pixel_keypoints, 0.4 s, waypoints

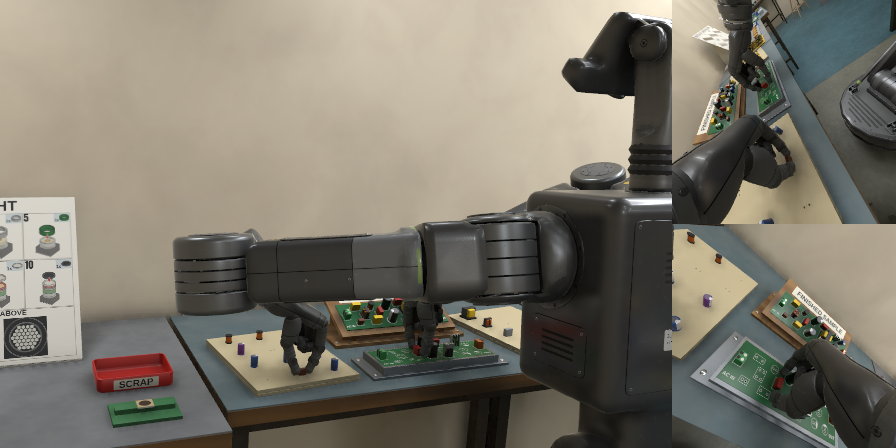R 150 223 1338, -5 98 18, -41 -19 89, 17, tips 16 25 124, 15 68 126, 7 45 67, -10 42 59, -22 40 53. L -56 241 1235, -5 98 19, -88 5 -48, 2, tips 15 -34 124, 16 -58 125, 6 -43 74, -10 -40 66, -21 -39 59. Camera 1301, 6 -98 -19

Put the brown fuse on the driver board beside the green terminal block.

R585580499584679501576671497t499502500i500500500m499498506r500498506l501499506 L469605499462707500471706498t501482494i502516493m500500495r500500496l501500495
